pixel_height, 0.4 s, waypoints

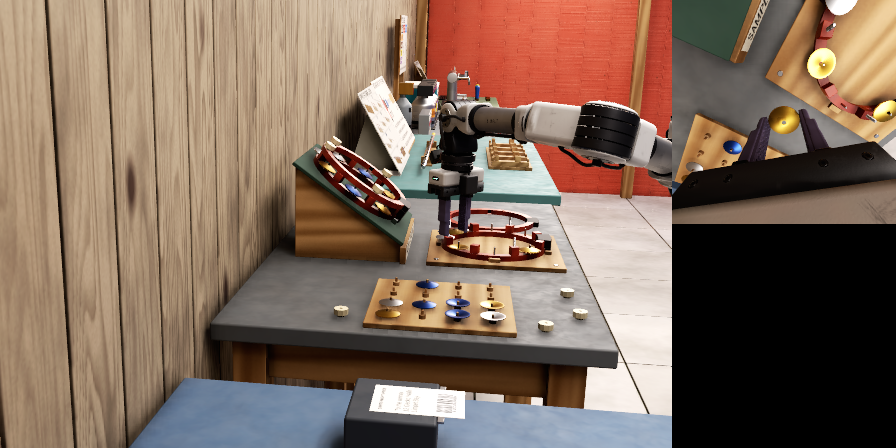R 243 401 1642, -1 100 0, 81 1 59, 41. Base. Camera 490, 0 23 97, 100 -1 0

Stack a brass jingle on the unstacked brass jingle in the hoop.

R458224076500500500495 B500500500
